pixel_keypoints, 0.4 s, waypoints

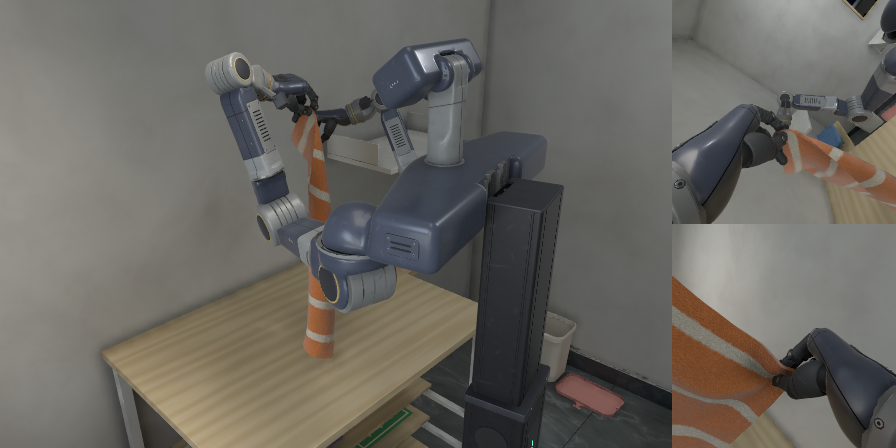R -73 -211 1532, -49 86 14, -86 -51 7, 0, tips 16 38 125, 21 51 126, 6 50 126, -12 47 122, -28 49 109. L -77 -235 1248, 17 55 82, -67 67 -31, 0, tips 20 -68 115, 20 -78 125, 5 -37 119, -13 -58 121, -28 -60 110. Base. Camera 1735, -3 -92 -39

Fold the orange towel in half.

R485304490474369502464363499t505542475i497475487m499487493l501500500 L463286499467351500473344500t500487490i500517497m500500500r500500500l500500500 B500500500
